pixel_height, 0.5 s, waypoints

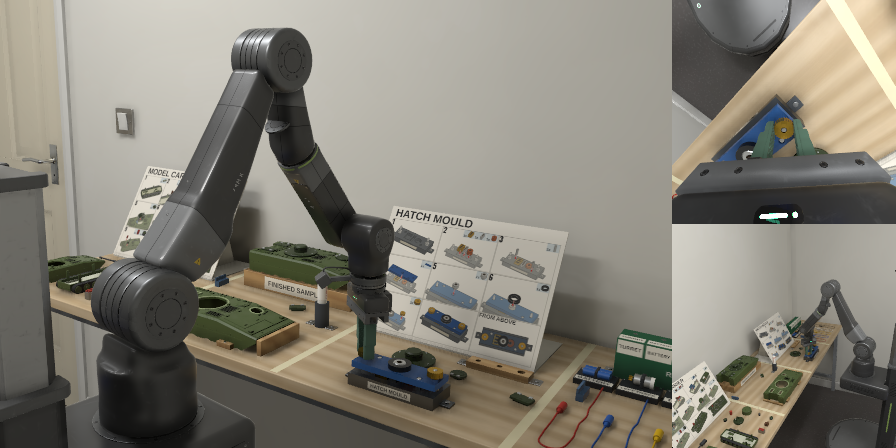R 70 531 1241, 0 100 0, -29 0 96, 26. Base. Camera 593, 1 22 97, 100 -2 0

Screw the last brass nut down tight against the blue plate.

R365349062500621500474 B500500500
